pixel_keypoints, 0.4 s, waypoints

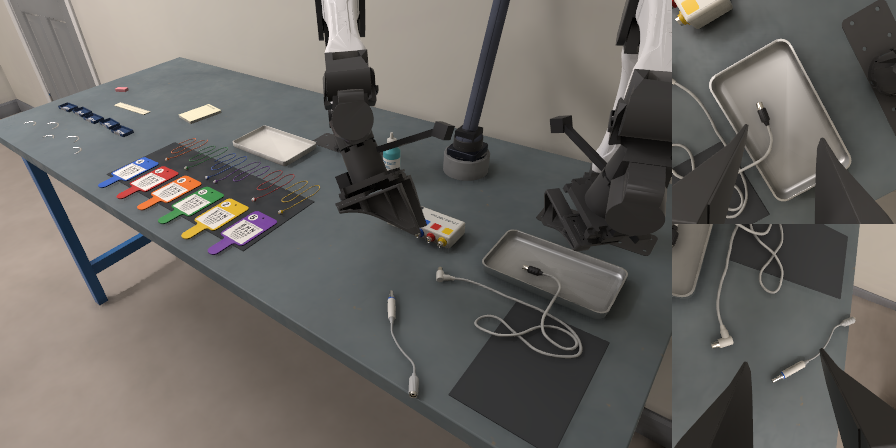R 124 -1 747, 36 93 3, -32 16 -93, 60. L 354 -12 759, -4 57 82, 99 -11 12, 60. Camera 1387, -7 -80 -59

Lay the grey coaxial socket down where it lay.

R519343562551445556538451562 L706443460710538438653539447
